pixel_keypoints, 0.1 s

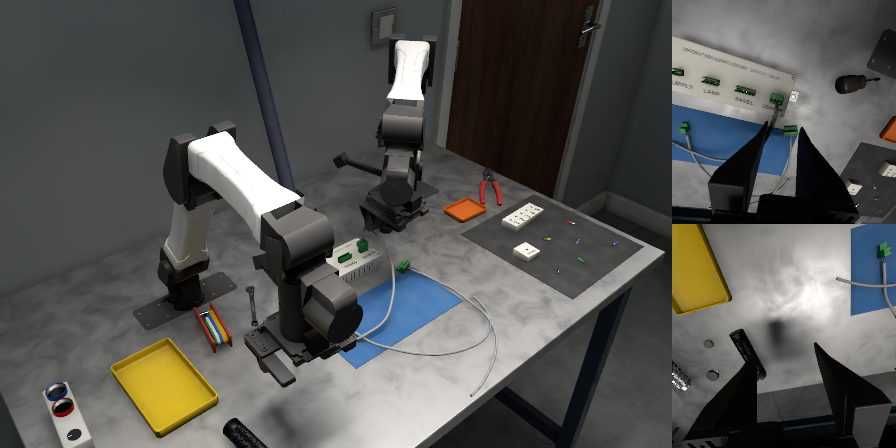R -78 195 910, -2 81 58, 79 -34 51, 75. L 79 -5 1216, -3 76 65, 71 -44 55, 40. Camera 790, 0 -83 -56

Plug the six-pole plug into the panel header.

L558441496556495503535518499
